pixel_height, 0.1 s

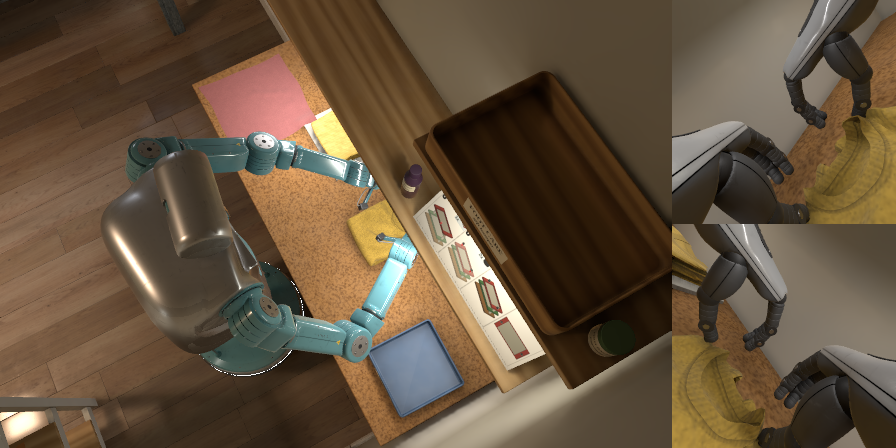R 257 1651 521, 16 96 22, 58 -27 77, 34, tips 15 22 124, 21 71 126, 4 72 125. L 206 1649 618, 27 96 1, -96 27 -5, 35, tips 15 -22 124, 21 -72 125, 4 -72 125. Base. Camera 1698, -1 95 30, 100 1 0

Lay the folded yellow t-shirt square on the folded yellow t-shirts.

R422225064499499501503t500498500i500502500m500501500 L402191066500500500503t500502500i500500500m500499500
